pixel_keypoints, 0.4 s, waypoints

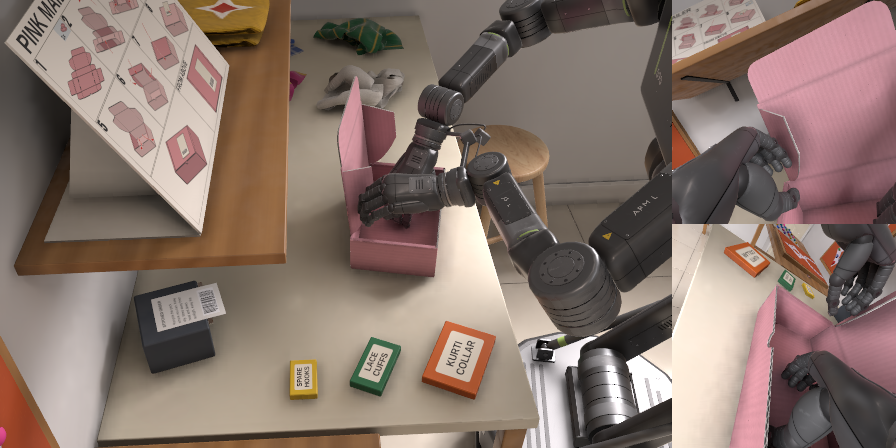R 161 -28 1439, -2 73 68, -53 57 -63, 63, tips 15 9 125, 21 89 125, 4 84 125, -12 85 122, -27 87 109. L 76 -25 1273, -47 47 75, 88 28 38, 28, tips 15 -24 124, 21 -66 125, 4 -69 125, -13 -70 122, -27 -72 109. Base. Camera 1750, -2 -75 -66

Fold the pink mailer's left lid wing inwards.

R583417509584471505570498512t501511499i500492501m500497500r500500500l500500500 L574424539538484522517464515t500500500i500496501m500501500l500500500 B500500500
